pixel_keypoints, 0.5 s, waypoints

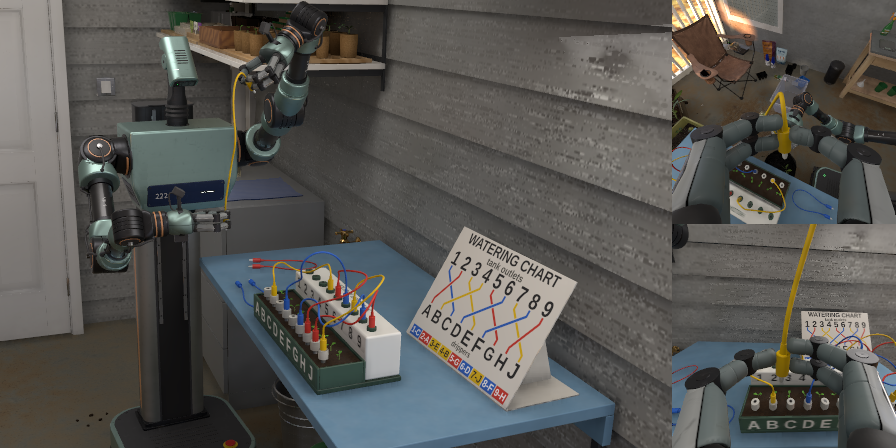R -250 -16 1947, 94 -10 33, 34 18 -92, 9, tips 0 -15 130, 12 10 131, -12 12 131. L -205 -319 1898, -59 72 -36, -69 -22 69, 6, tips 0 13 129, 12 -9 130, -12 -11 130. Base. Camera 842, 2 -96 -28

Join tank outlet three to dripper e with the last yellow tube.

R343496500392487498395489502t500515490i500488492m500487493 L443241500408290499413292501t500488493i500510494m500511494 B500500500
